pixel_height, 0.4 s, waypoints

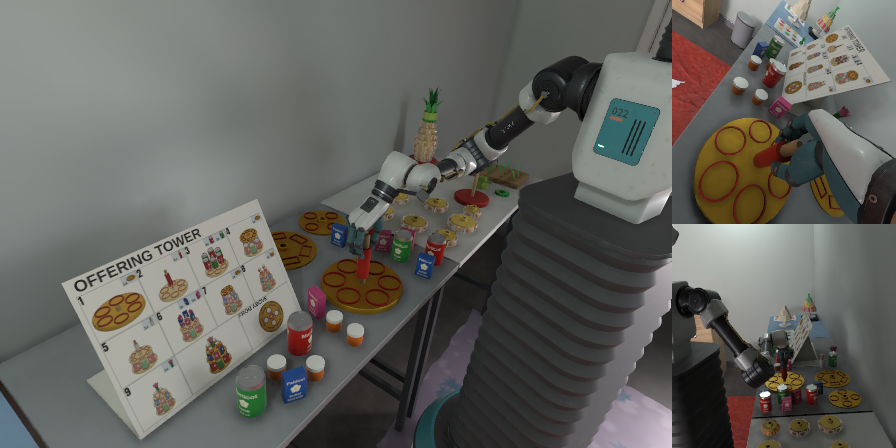R 110 603 912, 0 100 0, -77 0 -63, 24, tips 15 25 124, 25 64 126, 6 63 125, -10 42 56, -22 42 51. Base. Camera 721, 3 50 86, 100 -6 0

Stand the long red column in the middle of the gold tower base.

R363252107501500499485t503520495i497488496m500493497r500499501l501499500 B500500500
